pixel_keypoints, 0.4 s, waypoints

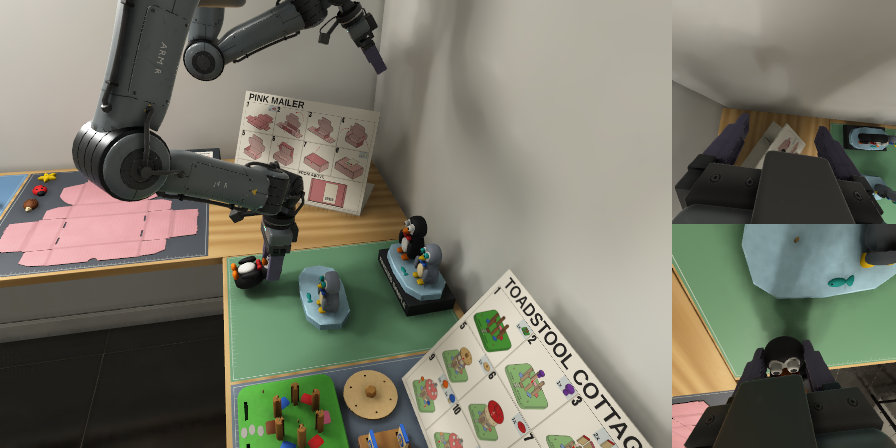R -150 98 1003, -20 83 52, 30 56 -77, 51. L 107 -435 1172, 52 64 57, 15 59 -79, 94. Base. Camera 1514, 5 -81 -59

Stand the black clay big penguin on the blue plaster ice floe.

R434475459451525470455550475 L517197500543267500534248500 B500500500
